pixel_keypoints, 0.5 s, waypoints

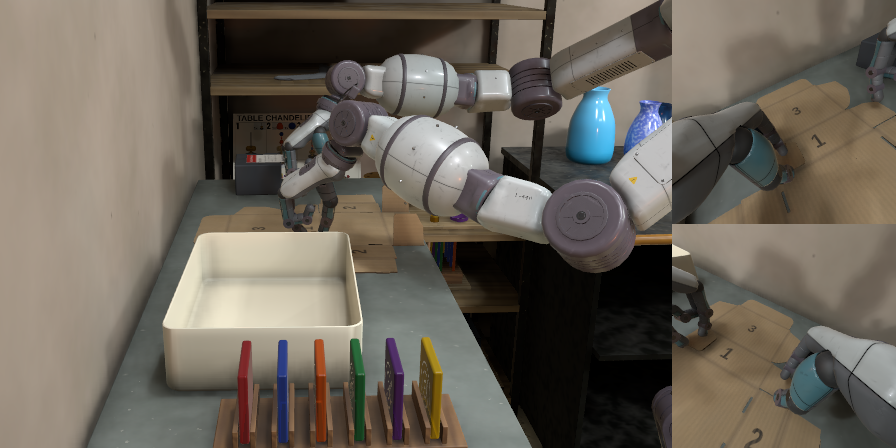R -54 -85 1678, 16 98 9, -98 18 -11, 9, tips 21 38 153, 23 79 155, 8 54 93. L -47 9 1474, 12 84 53, 99 -9 -8, 8, tips 22 -38 153, 23 -78 154, 8 -55 93. Base. Camera 504, 1 -95 -32

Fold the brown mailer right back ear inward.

R465378532481453532467457532t499500500i500500500m500501500 L467435504486512503468515504t500500500i499497501m500500500 B500500500
